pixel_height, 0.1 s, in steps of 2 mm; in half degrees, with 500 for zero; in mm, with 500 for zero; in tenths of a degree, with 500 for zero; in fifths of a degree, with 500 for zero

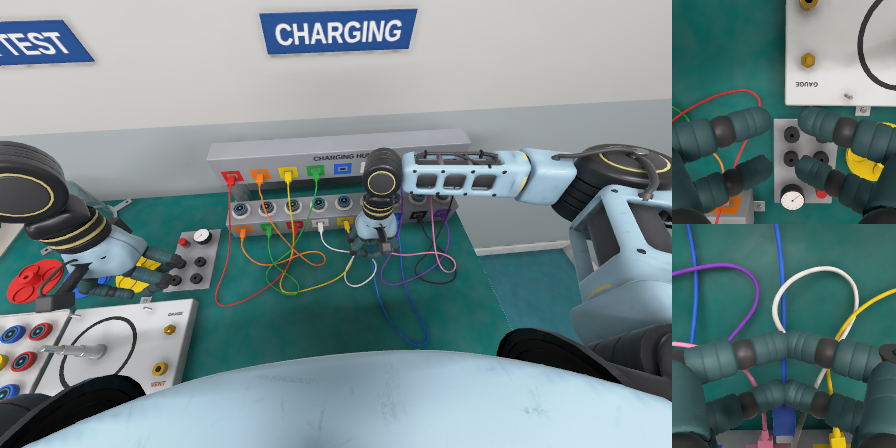R 86 495 232, 2 97 -24, -100 0 -10, 0, tips 19 -3 108, 19 6 110, -19 5 109, -19 -6 109. L -322 386 115, 2 98 -20, -100 0 -10, 14, tips 19 15 109, 19 -15 109, -19 -15 109, -19 15 109. Base. Head -6 57. Camera 1331, 0 84 54, 100 0 0

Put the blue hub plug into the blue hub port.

R373246435t500514487i500479478m500481480r500519480 L149287472500500500499t500500500i500500500m500500500r500500500 B500500500
